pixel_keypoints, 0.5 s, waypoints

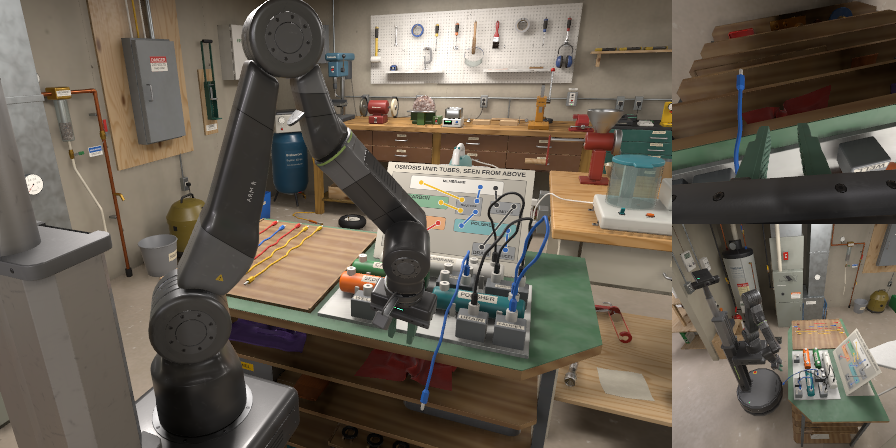R 127 213 897, 6 75 66, -90 -25 36, 27. Base. Camera 1445, -2 -94 -33

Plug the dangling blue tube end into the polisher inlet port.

R588659500595720501572709498 B500500500
